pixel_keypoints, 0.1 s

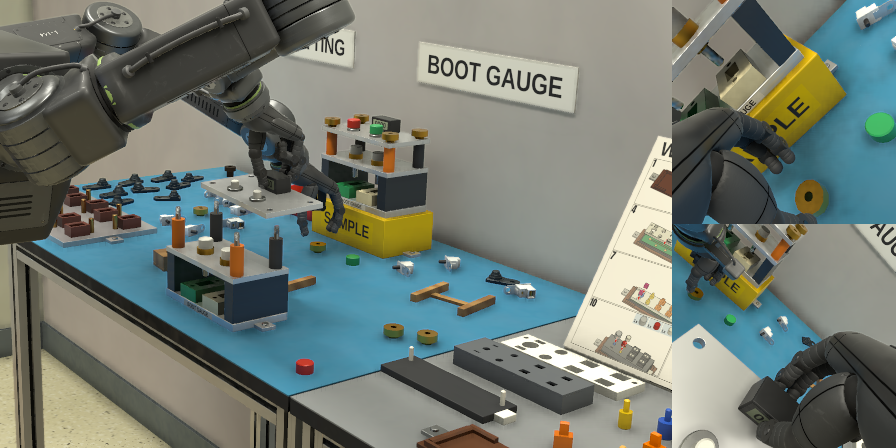R -87 -63 1580, -2 96 27, 81 -14 57, 19, tips 14 24 104, 20 56 105, 6 55 105, -8 35 48, -18 34 44. L -29 6 1876, -4 96 27, -81 12 -57, 42, tips 12 -12 104, 20 -66 105, 5 -67 106, -9 -33 55, -18 -33 50. Base. Camera 549, 4 -96 -27

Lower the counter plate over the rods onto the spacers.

R407312497399440499413437494t503530486i498484494m499486494r500500500l500500500 L485400500466507499498499501t500500500i500500500r500500499l501500499 B500500500
